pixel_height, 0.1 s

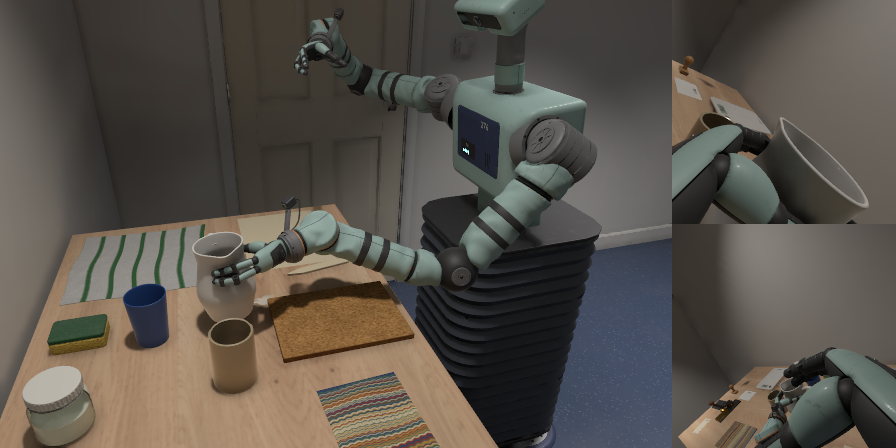R -27 196 1183, 48 32 -82, -86 0 -51, 81, tips 13 -10 103, 18 89 104, 3 90 105. L -208 482 801, -99 13 2, 2 0 100, 81, tips 11 10 103, 17 -86 105, 3 -88 105. Camera 624, 0 45 89, 100 0 0

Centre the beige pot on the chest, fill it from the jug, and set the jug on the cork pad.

R324065429500500500500 L223261142502501500488t504455501i500528502m501523499
